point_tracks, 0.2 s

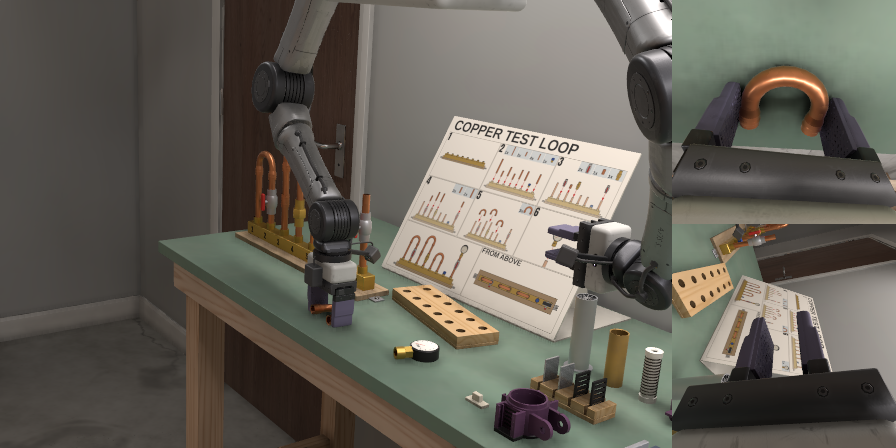R 338 28 1310, -57 -23 79, 4 -97 -26, 27. L -12 160 1600, -4 97 26, 50 24 -83, 78. Base. Camera 586, 5 -96 -26
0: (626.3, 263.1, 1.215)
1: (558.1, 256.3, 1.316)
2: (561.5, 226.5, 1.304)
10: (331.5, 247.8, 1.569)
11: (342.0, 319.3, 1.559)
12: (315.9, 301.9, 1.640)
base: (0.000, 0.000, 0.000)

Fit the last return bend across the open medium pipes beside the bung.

10: (331.0, 242.1, 1.568)
11: (340.5, 312.7, 1.563)
12: (317.0, 297.1, 1.636)
